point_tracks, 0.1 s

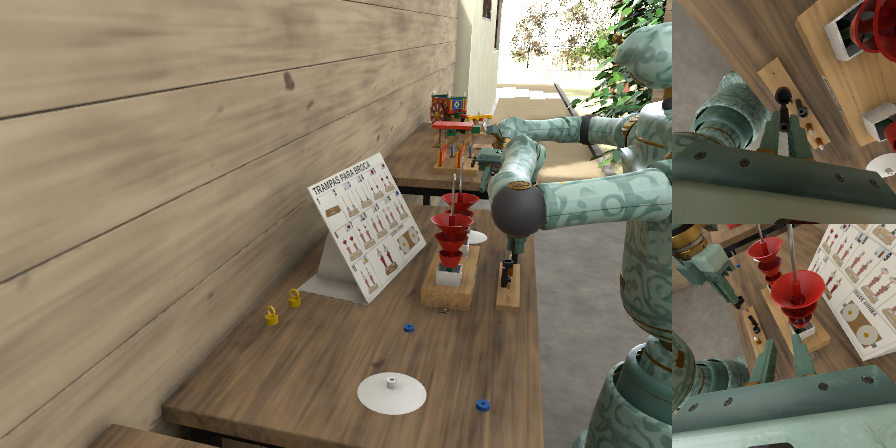R 405 -96 1467, -43 79 -44, -83 -15 53, 23. L 407 52 1251, 3 94 34, -42 -29 86, 13. Base. Camera 1344, -2 -94 -33
0: (501.1, 153.6, 1.520)
1: (495.7, 187.7, 1.455)
2: (479.9, 185.8, 1.478)
10: (518.9, 195.0, 1.210)
11: (509.6, 243.4, 1.265)
12: (519.8, 248.2, 1.237)
base: (0.000, 0.000, 0.000)

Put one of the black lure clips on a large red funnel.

10: (516.5, 178.5, 1.200)
11: (510.6, 228.0, 1.254)
12: (516.5, 232.5, 1.226)
